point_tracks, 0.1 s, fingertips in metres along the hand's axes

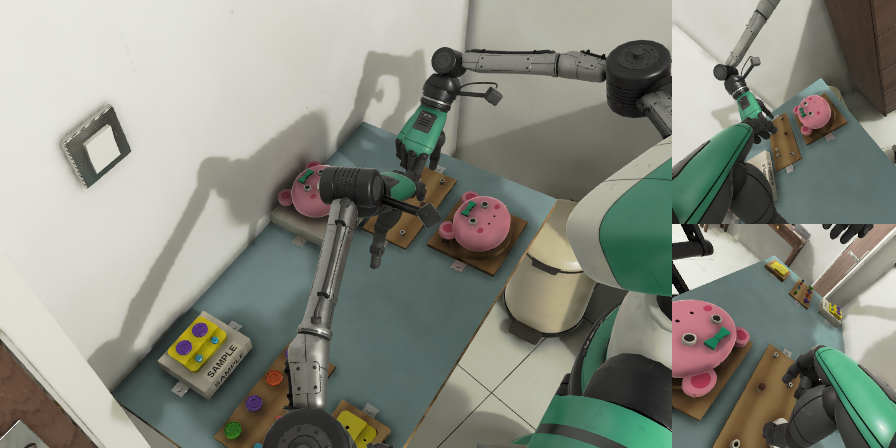R 175 -97 1329, 5 67 74, -57 63 -53, 35, tips 15 12 125, 15 80 125, 7 44 74, -10 40 66, -22 40 59. L 96 10 1050, 7 64 77, -48 69 -53, 96, tips 15 28 114, 21 -121 114, 4 -123 115, -13 -122 111, -28 -117 92. Base. Camera 1044, -7 -64 -77
0: (426.4, 126.6, 1.241)
1: (430.3, 165.8, 1.344)
2: (416.5, 182.2, 1.315)
3 thumb: (0.015, 0.012, 0.125)
4 index: (0.015, 0.080, 0.125)
5 middle: (0.007, 0.044, 0.074)
6 ring: (-0.010, 0.040, 0.066)
7 little: (-0.022, 0.040, 0.059)
10: (396.1, 175.9, 0.958)
11: (379.7, 255.8, 1.019)
12: (411.9, 203.9, 1.081)
13 thumb: (0.015, 0.028, 0.114)
14 index: (0.021, -0.121, 0.114)
15 middle: (0.004, -0.123, 0.115)
16 ring: (-0.013, -0.122, 0.111)
17 little: (-0.028, -0.117, 0.092)
base: (0.000, 0.000, 0.000)

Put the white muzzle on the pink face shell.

0: (416.0, 120.5, 1.269)
1: (420.4, 158.6, 1.373)
2: (406.7, 174.6, 1.344)
6 ring: (-0.010, 0.041, 0.065)
10: (396.4, 176.1, 0.957)
11: (380.2, 256.0, 1.018)
12: (412.3, 204.1, 1.080)
13 thumb: (0.015, 0.029, 0.113)
16 ring: (-0.013, -0.122, 0.112)
17 little: (-0.028, -0.118, 0.091)
